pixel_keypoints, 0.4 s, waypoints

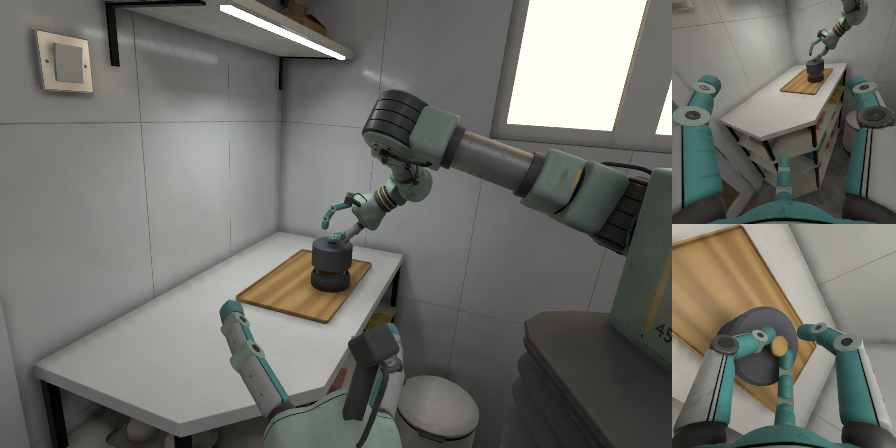R -8 26 974, -77 51 38, 3 -57 82, 28, tips 0 -20 147, 23 13 147, -16 12 147. L -28 127 340, -23 -22 95, 94 -30 16, 142, tips 0 82 147, 71 -41 147, -71 -41 147. Base. Camera 1202, 7 -96 -29

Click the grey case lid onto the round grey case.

R532492508495534514495522501t500508497i500500500m509489494 L499875500551666500377764500 B500500500
